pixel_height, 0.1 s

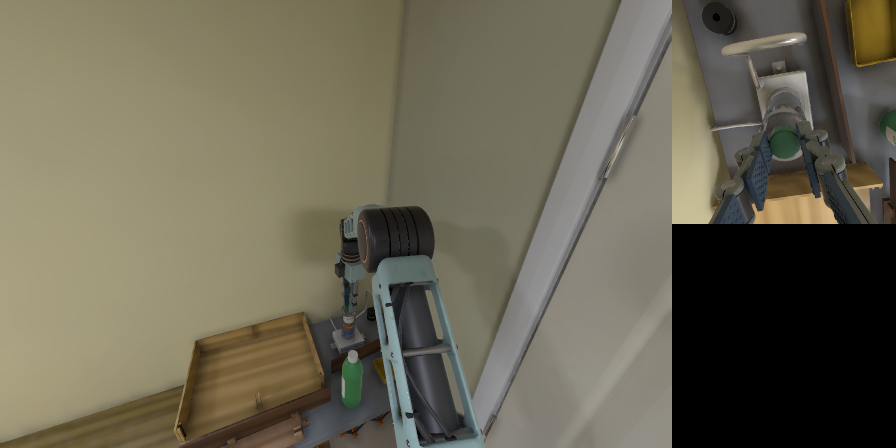R 48 553 618, 0 100 1, 45 1 -89, 27. Base. Camera 741, 0 38 92, 100 0 0

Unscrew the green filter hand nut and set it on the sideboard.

R349302190500446500491 B500500500
